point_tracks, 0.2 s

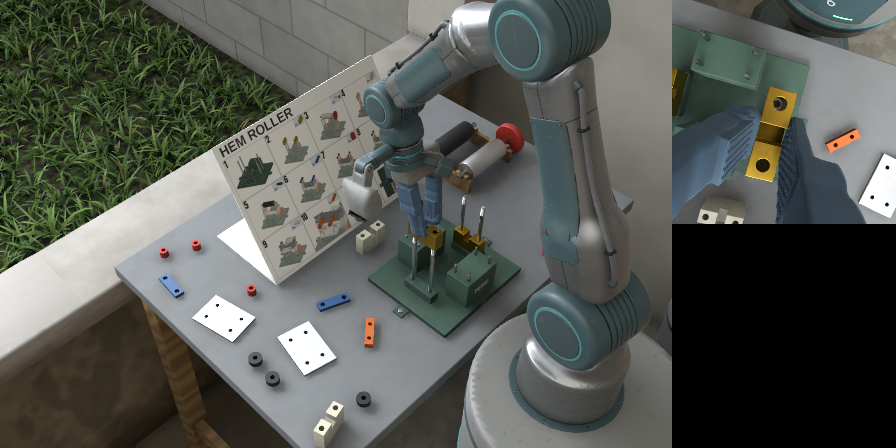R 149 6 1376, 23 82 52, -73 50 -47, 19. Base. Camera 1189, -3 -70 -72
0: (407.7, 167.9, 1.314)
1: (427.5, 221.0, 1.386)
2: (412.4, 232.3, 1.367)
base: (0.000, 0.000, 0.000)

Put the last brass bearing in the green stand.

0: (407.5, 170.1, 1.318)
1: (423.7, 225.7, 1.385)
2: (416.0, 231.4, 1.375)
